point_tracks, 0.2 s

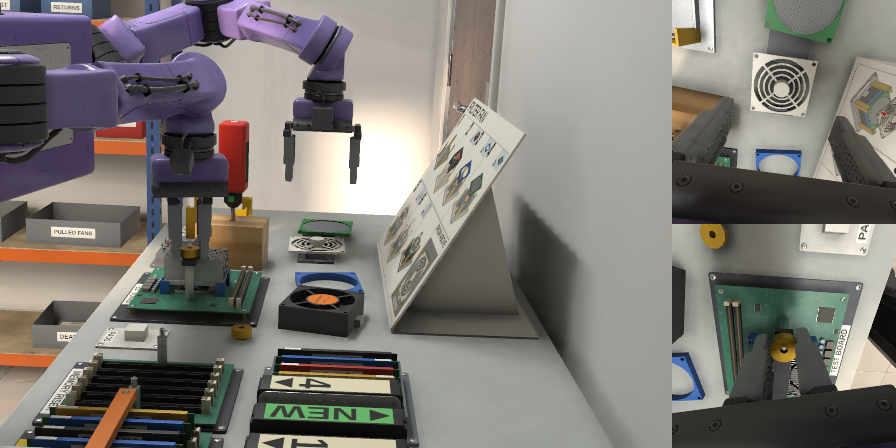R -193 31 1189, -4 97 24, -97 2 -24, 25. L -24 -81 1479, -4 97 23, 100 4 -1, 94. Base. Camera 415, 4 -97 -24
0: (188.4, 157.0, 1.160)
1: (205.9, 246.4, 1.195)
2: (171.3, 247.4, 1.184)
10: (322.8, 100.0, 1.451)
11: (354.9, 174.9, 1.478)
12: (285.6, 172.0, 1.480)
base: (0.000, 0.000, 0.000)

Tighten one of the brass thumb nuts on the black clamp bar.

0: (188.7, 157.0, 1.162)
1: (201.7, 245.9, 1.197)
2: (175.6, 247.9, 1.183)
10: (322.9, 100.1, 1.451)
11: (355.0, 175.0, 1.479)
12: (285.7, 172.0, 1.480)
